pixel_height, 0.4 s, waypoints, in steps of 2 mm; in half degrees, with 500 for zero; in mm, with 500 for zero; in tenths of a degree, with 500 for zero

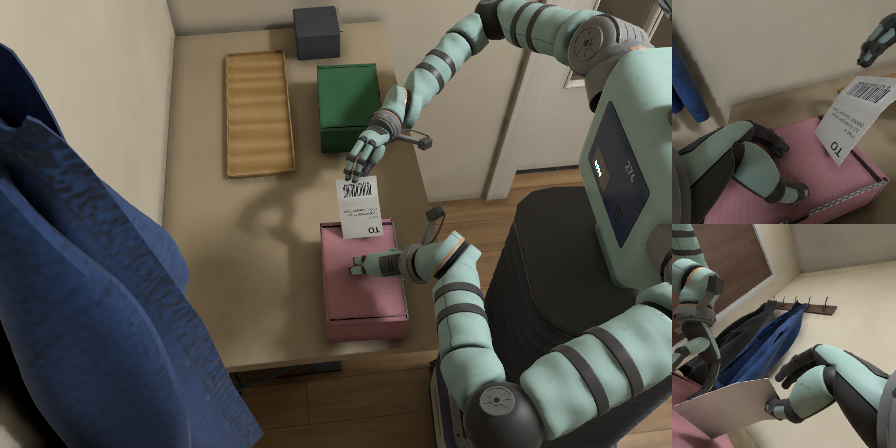R 32 851 730, -41 51 -75, -32 -85 -41, 24, tips 12 21 104, 18 57 105, 4 57 105. L 67 934 606, -4 82 57, 98 -7 17, 46, tips 13 -10 105, 18 -69 105, 4 -70 105. Base. Camera 1881, -1 80 59, 100 1 0

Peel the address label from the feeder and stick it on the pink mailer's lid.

R354151526503518462501t501499500i500500500m500500500 L375260472500500499499t500500500i500500500m499501500 B500500500
